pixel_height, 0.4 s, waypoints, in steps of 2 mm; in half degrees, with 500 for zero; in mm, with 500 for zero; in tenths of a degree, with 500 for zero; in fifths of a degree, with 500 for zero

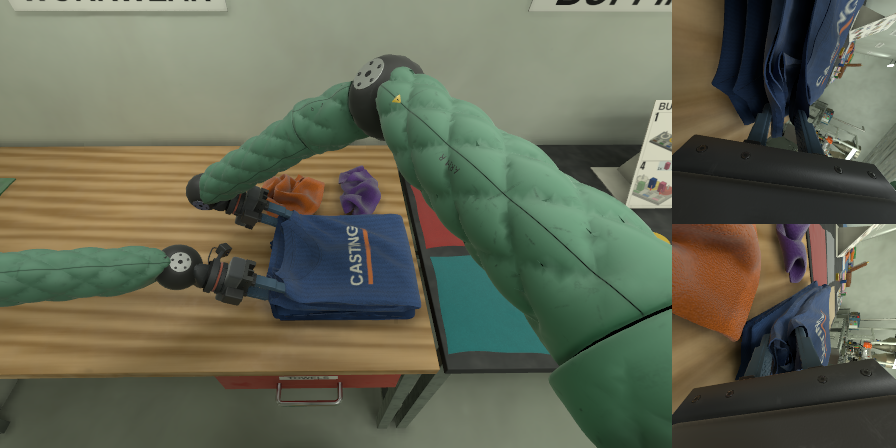R -125 637 576, 87 48 1, 48 -88 1, 32. L -122 638 363, 87 49 1, 49 -87 1, 32. Base. Head 0 48. Camera 1503, 0 75 66, 100 0 0

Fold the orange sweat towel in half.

R262213445500500520501 L250286445500500520501 B500500500
